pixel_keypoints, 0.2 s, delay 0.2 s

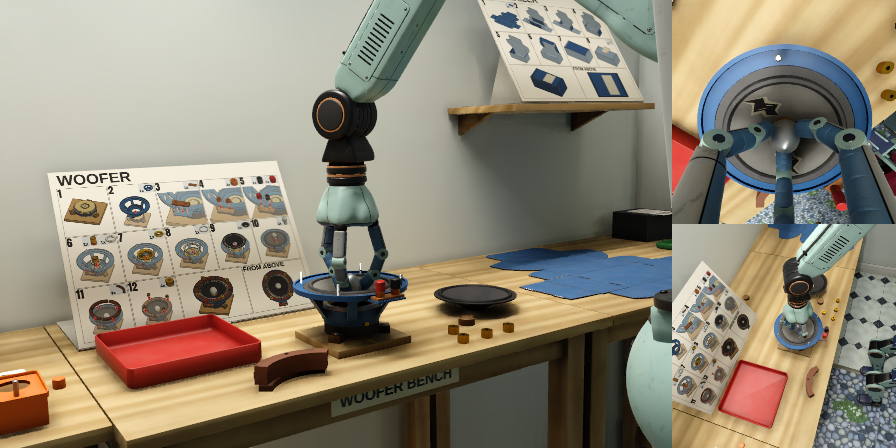R 21 88 1039, 3 99 14, 68 8 -73, 25, tips 0 -20 147, 19 10 146, -17 10 146. Base. Camera 321, -3 -99 -14

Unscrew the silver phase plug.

R511468499501582501525589498t500497500i503501500m497502500 B500500500
